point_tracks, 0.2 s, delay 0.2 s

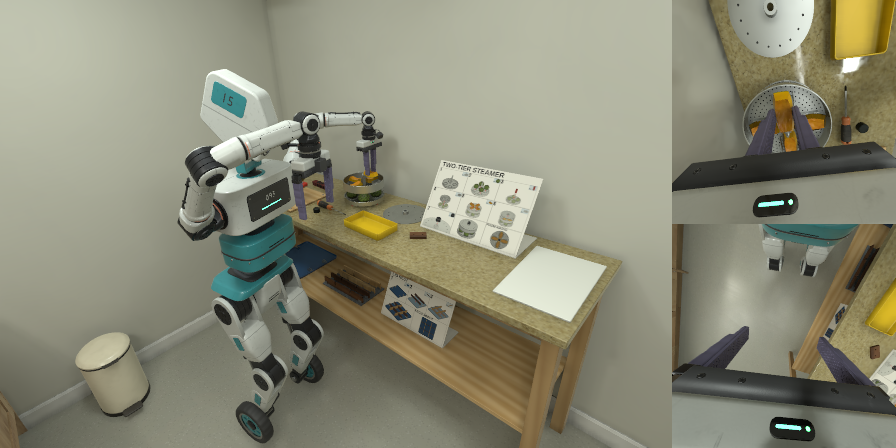R -60 -54 1183, 9 89 45, 57 -42 71, 128. L 172 -259 1872, 9 89 45, -75 36 -56, 31. Base. Camera 800, -9 -89 -45
0: (311.4, 169.2, 1.128)
1: (301.0, 215.2, 1.130)
2: (329.6, 196.9, 1.235)
10: (368.4, 147.0, 1.818)
11: (366.0, 172.1, 1.858)
12: (373.2, 169.2, 1.886)
base: (0.000, 0.000, 0.000)

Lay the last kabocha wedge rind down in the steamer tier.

0: (311.5, 169.2, 1.129)
1: (301.1, 215.2, 1.130)
2: (329.7, 196.9, 1.235)
10: (369.0, 157.6, 1.843)
11: (368.9, 181.3, 1.891)
12: (371.6, 180.1, 1.902)
